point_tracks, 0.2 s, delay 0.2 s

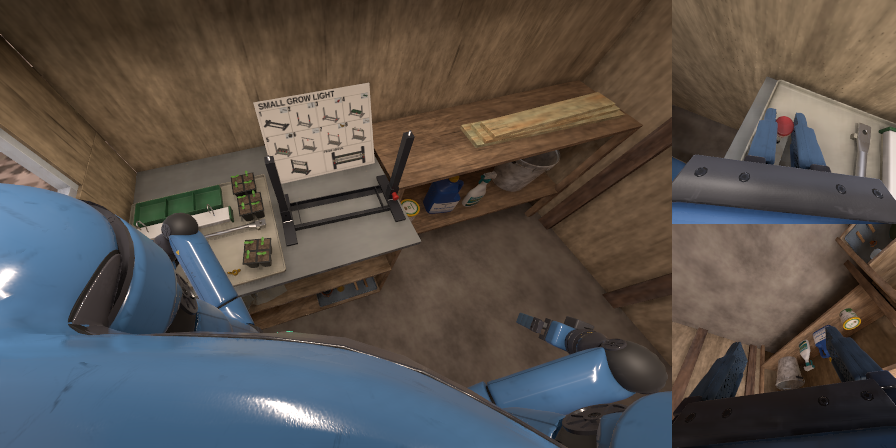R 518 260 628, 19 14 97, -90 -38 23, 94. L -525 157 694, -66 66 35, -50 -74 44, 20. Base. Camera 792, 0 -51 -86
0: (580.3, 343.7, 0.511)
1: (569.1, 338.9, 0.615)
2: (519.3, 317.3, 0.641)
10: (161.9, 253.3, 0.652)
11: (142.3, 274.2, 0.703)
12: (144.8, 286.6, 0.685)
base: (0.000, 0.000, 0.000)

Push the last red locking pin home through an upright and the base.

10: (162.7, 249.6, 0.648)
11: (145.6, 273.2, 0.700)
12: (147.2, 279.5, 0.692)
